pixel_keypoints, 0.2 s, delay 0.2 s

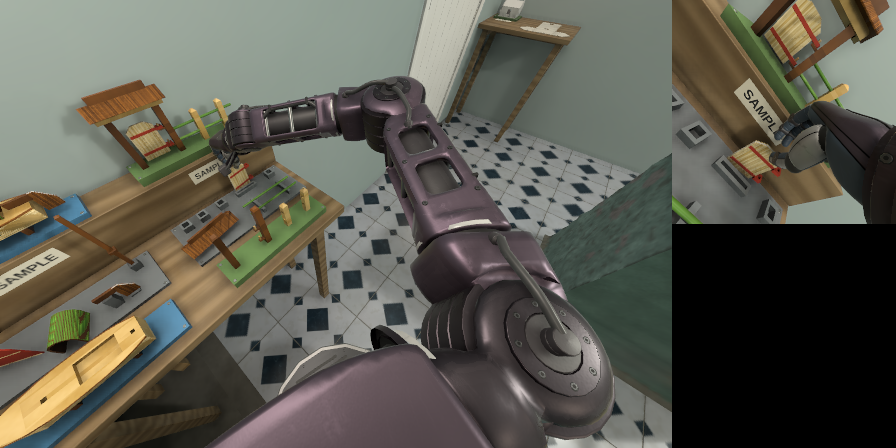R -275 -162 588, -14 32 94, -83 -56 7, 16, tips 12 25 105, 20 54 106, 5 53 105, -8 34 56, -18 33 50. Base. Camera 1284, 0 -58 -81

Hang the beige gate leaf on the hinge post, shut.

R381366519403419515391406516t500500500i500500500m500500500r500500500l500500501 B500500500
